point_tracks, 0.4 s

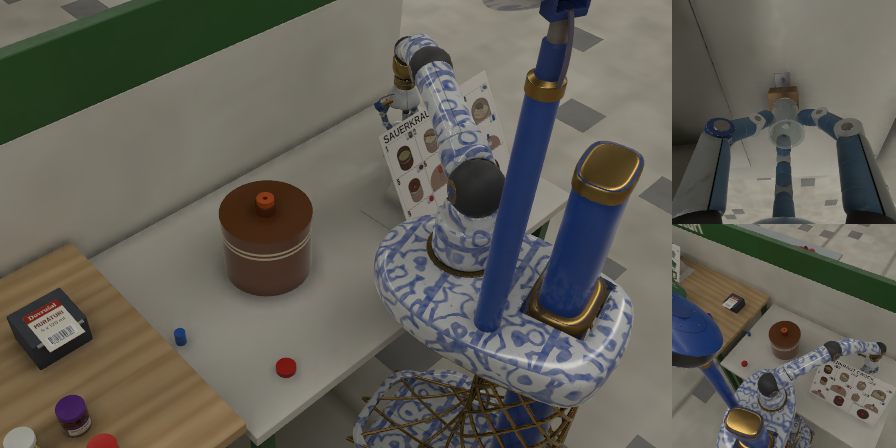R 179 -265 2173, -3 72 69, -16 -68 71, 30, tips 0 -22 146, 22 14 146, -18 10 146. Base. Camera 1381, 2 -72 -69
0: (402.8, 92.4, 2.091)
1: (401.0, 133.8, 2.156)
2: (397.0, 123.1, 2.191)
3: (0.000, -0.022, 0.146)
4: (0.022, 0.014, 0.146)
5: (-0.018, 0.010, 0.146)
base: (0.000, 0.000, 0.000)

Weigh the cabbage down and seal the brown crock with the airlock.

0: (403.9, 79.6, 2.061)
1: (401.4, 120.3, 2.131)
2: (398.6, 112.8, 2.156)
3: (0.000, 0.005, 0.131)
4: (-0.011, -0.009, 0.122)
5: (0.012, -0.007, 0.124)
